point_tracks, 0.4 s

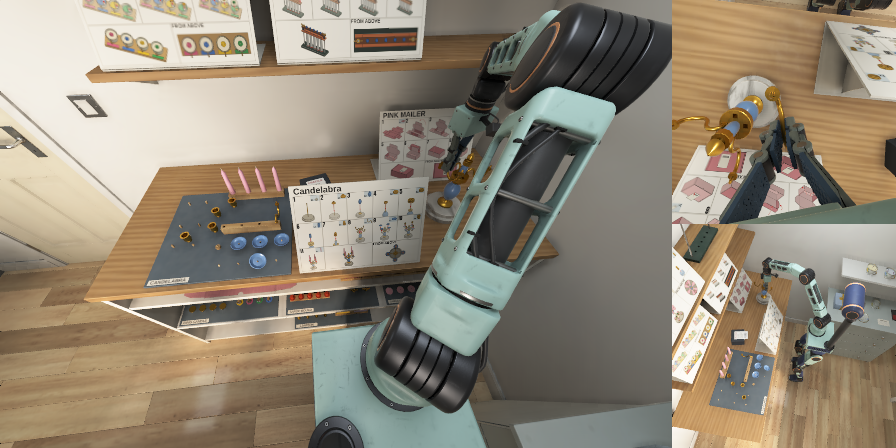R 363 -190 718, 0 60 80, -89 36 -27, 7. Base. Head -7 53. Camera 715, 0 -60 -80
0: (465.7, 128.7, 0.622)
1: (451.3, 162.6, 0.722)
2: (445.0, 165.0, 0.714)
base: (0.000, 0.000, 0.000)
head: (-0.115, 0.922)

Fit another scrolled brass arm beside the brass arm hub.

0: (488.7, 138.3, 0.631)
1: (471.4, 171.3, 0.728)
2: (465.7, 172.1, 0.726)
